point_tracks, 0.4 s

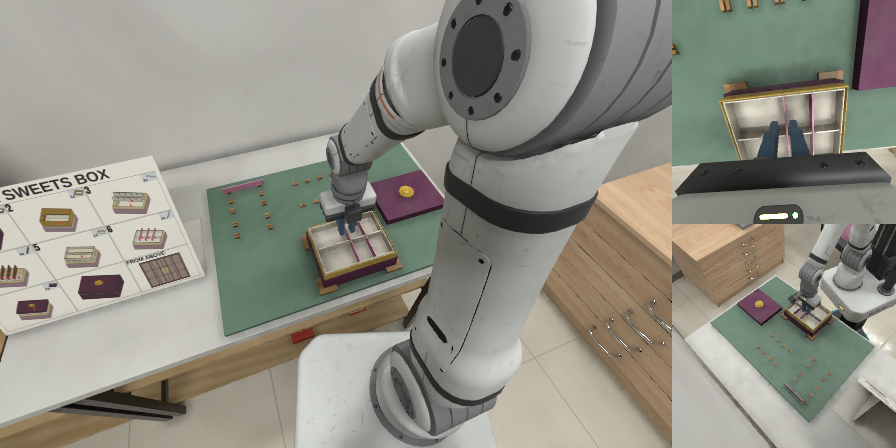R 25 10 684, 0 60 80, 95 -25 19, 15. Camera 651, 0 -59 -80
0: (347.0, 192.8, 0.588)
1: (338.5, 229.2, 0.681)
2: (352.4, 225.4, 0.687)

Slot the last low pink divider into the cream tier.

0: (315.7, 171.3, 0.606)
1: (310.9, 207.5, 0.703)
2: (325.2, 208.0, 0.702)
